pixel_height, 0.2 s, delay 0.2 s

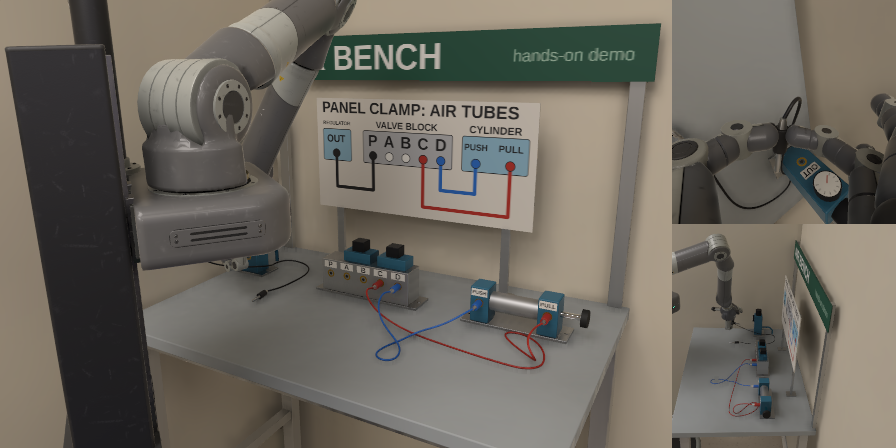R -286 481 1399, -35 83 43, -54 -55 63, 6, tips 0 -17 157, 30 94 176, 0 12 160, -30 94 176. Base. Camera 577, -1 28 96, 100 3 0

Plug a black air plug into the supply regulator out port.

R222263067517468516494t500515491i500500500m500475483
